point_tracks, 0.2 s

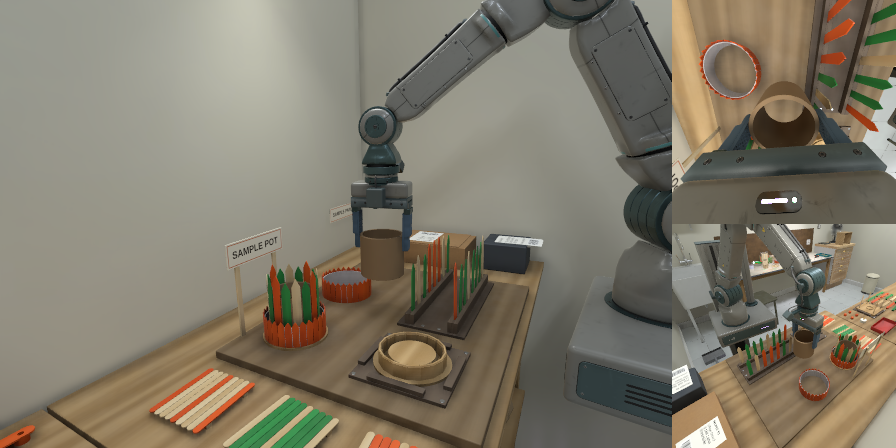R 91 37 768, 4 97 22, 91 6 -40, 86. Camera 363, -4 -98 -21
0: (380.4, 181.1, 0.741)
1: (356.0, 239.4, 0.789)
2: (407.3, 243.6, 0.747)

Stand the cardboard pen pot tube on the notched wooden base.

0: (375.2, 182.9, 0.691)
1: (350.6, 244.8, 0.740)
2: (403.0, 250.0, 0.695)
